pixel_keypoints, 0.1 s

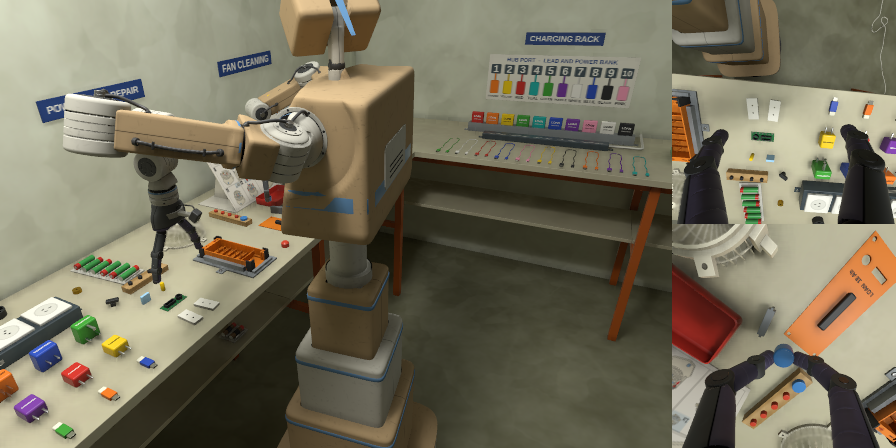R -245 -97 1651, 4 89 45, 17 44 -88, 17, tips 0 -18 145, 0 16 146. L -359 81 1055, 4 89 46, -35 44 -83, 126, tips 0 75 146, 0 -74 147. Base. Camera 1587, -4 -89 -46

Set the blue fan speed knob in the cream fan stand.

R440397524444443519443446527t500511496i500482493 L332481500 B500500500
